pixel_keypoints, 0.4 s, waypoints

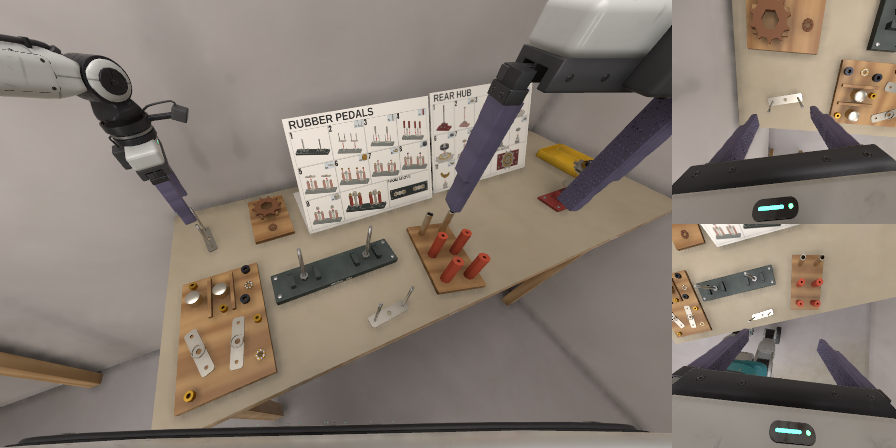R 210 -31 261, 0 67 75, 100 -1 1, 128. L -360 -46 530, 0 66 75, 57 62 -54, 96. Base. Head -1 48. Camera 497, 0 -67 -75

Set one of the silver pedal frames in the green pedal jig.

R770283498 L335437589366516578356474570 B500500500
